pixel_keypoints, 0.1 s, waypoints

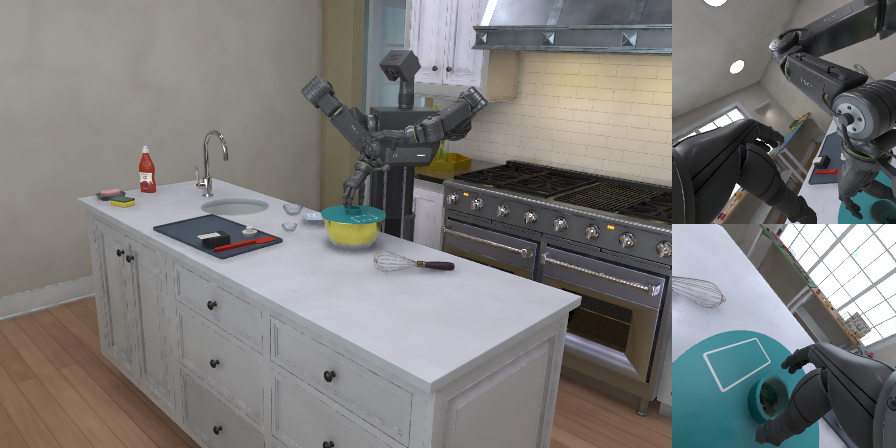R 69 -75 2149, -7 94 32, -60 22 -77, 74, tips 12 -4 104, 19 81 105, 5 84 105, -8 34 50, -18 34 45. L 143 -248 2044, -60 74 30, 79 60 9, 81, tips 13 11 103, 18 -89 104, 3 -90 105, -10 -89 102, -24 -88 86. Base. Camera 711, 2 -96 -29

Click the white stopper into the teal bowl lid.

R520409496526453498509460494t500500500i500501500m500499501r500500504l501500503 L562350500551405500529378500t500500500i500500501m500500500r500500500l501501500 B500500500
